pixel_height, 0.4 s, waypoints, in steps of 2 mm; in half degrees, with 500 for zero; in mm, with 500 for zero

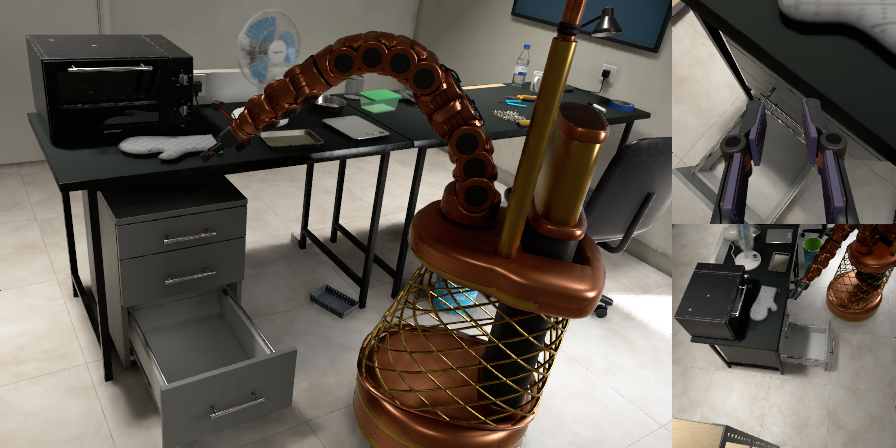R -293 655 1596, -68 69 24, 30 -3 95, 29. Camera 1469, 5 47 88, 99 -11 0

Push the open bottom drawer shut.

R219174387501507498496
